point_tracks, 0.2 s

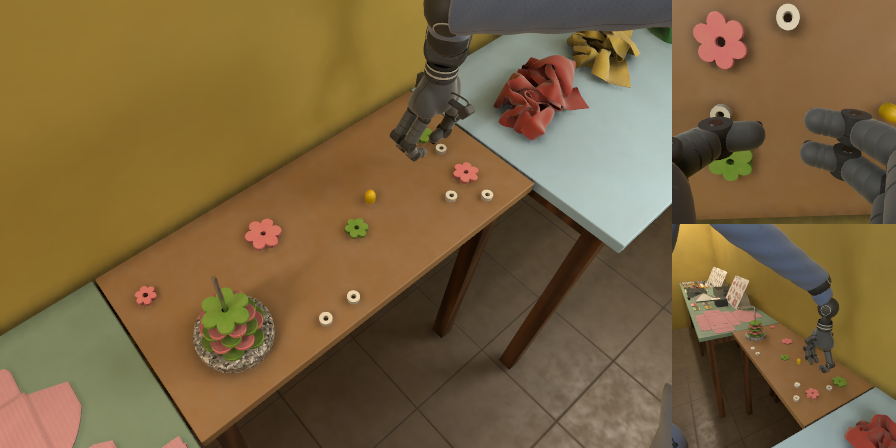R 184 -162 1118, -3 61 79, -80 46 -38, 29, tips 0 -27 159, 15 25 160, -15 25 160. Base. Camera 893, 0 -58 -82
0: (433.7, 99.1, 1.022)
1: (432.4, 140.0, 1.127)
2: (415.0, 149.7, 1.108)
3: (0.000, -0.027, 0.159)
4: (0.015, 0.025, 0.160)
5: (-0.015, 0.025, 0.160)
base: (0.000, 0.000, 0.000)

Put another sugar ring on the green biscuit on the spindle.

0: (446.3, 96.4, 1.060)
1: (443.5, 135.7, 1.165)
2: (427.5, 145.4, 1.146)
3: (0.000, -0.026, 0.159)
